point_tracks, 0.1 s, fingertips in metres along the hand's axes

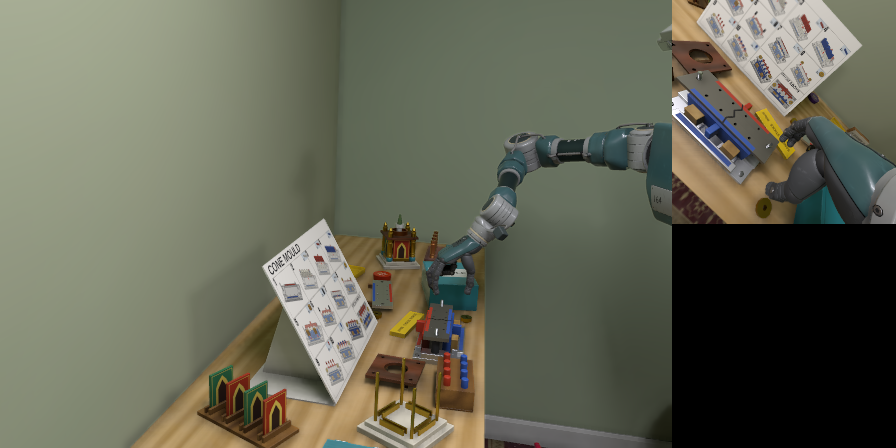R 290 163 1535, -3 97 23, -100 -3 0, 63, tips 15 8 125, 24 86 126, 6 86 125, -10 40 66, -21 39 59. Base. Camera 617, 3 -97 -24
0: (454.2, 241.9, 1.507)
1: (467.3, 288.6, 1.535)
2: (434.1, 287.6, 1.535)
3 thumb: (0.015, 0.008, 0.125)
4 index: (0.024, 0.086, 0.126)
5 middle: (0.006, 0.086, 0.125)
6 ring: (-0.010, 0.040, 0.066)
7 little: (-0.021, 0.039, 0.059)
base: (0.000, 0.000, 0.000)

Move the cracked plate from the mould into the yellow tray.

0: (448.9, 242.9, 1.496)
1: (462.5, 290.7, 1.518)
2: (428.5, 288.1, 1.530)
3 thumb: (0.015, 0.008, 0.124)
4 index: (0.024, 0.086, 0.125)
6 ring: (-0.010, 0.040, 0.065)
